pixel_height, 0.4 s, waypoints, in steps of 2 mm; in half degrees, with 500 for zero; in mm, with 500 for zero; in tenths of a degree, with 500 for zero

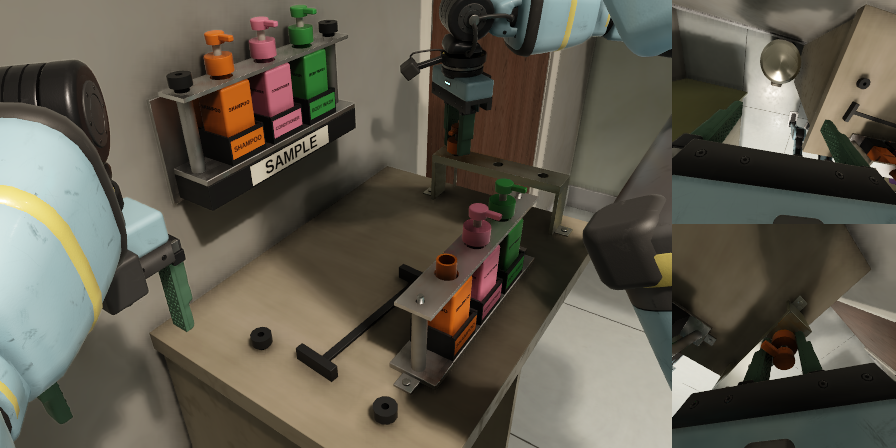R 182 399 863, 0 100 0, -33 0 95, 33. L -195 331 330, 0 100 0, 61 0 79, 110. Base. Camera 1309, -3 54 84, 100 6 0

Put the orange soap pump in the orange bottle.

R459104489500500500494 L123356489 B500500500
